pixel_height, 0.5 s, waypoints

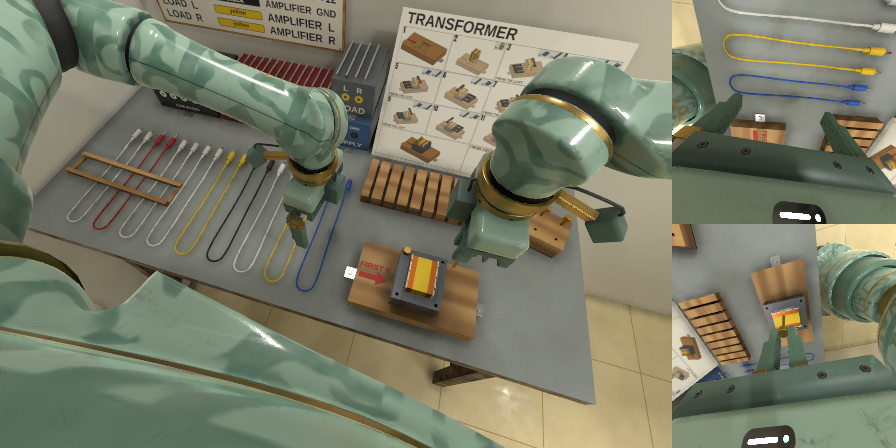R 169 371 183, 1 100 1, -30 1 -96, 12. L -33 470 296, 0 100 0, 42 0 91, 110. Base. Head 25 60. Camera 576, 0 86 51, 100 0 0

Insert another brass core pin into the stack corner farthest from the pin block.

R413277151500500501495 L317213106500500500500 B500500500 E501500
